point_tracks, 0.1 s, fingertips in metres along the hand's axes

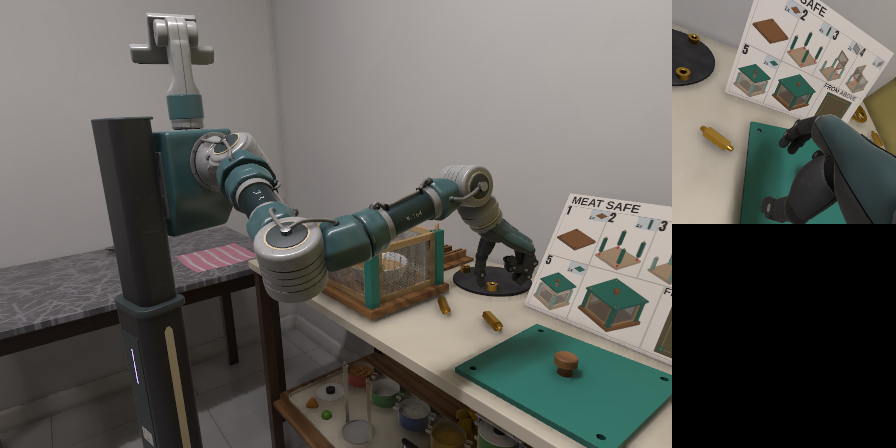R 316 105 821, 0 94 35, 98 -7 19, 62, tips 14 8 124, 23 86 125, 6 85 125, -10 40 66, -22 39 59. Base. Camera 476, -5 -97 -24
0: (507.6, 218.9, 0.779)
1: (479.6, 279.7, 0.813)
2: (518.4, 275.5, 0.828)
3 thumb: (0.014, 0.008, 0.124)
4 index: (0.023, 0.086, 0.125)
5 middle: (0.006, 0.085, 0.125)
6 ring: (-0.010, 0.040, 0.066)
7 little: (-0.022, 0.039, 0.059)
base: (0.000, 0.000, 0.000)

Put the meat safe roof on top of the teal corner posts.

0: (529.2, 234.7, 0.756)
1: (500.4, 296.7, 0.791)
2: (543.6, 294.2, 0.795)
3 thumb: (0.015, 0.008, 0.124)
